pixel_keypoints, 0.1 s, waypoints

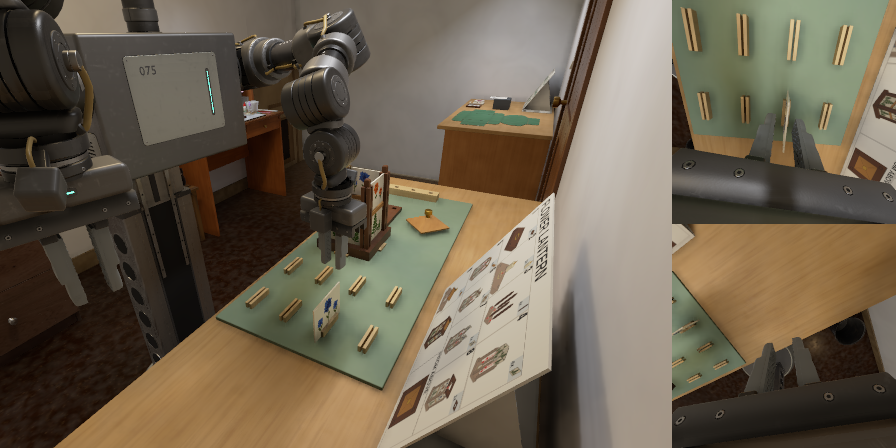R -248 62 376, 1 89 46, -69 34 -64, 22. L -5 64 679, 0 88 47, 81 27 -52, 22. Base. Camera 1312, -1 -89 -46

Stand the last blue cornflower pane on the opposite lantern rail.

R217422500281575500236602499 L492480486503574487483563484 B500500499
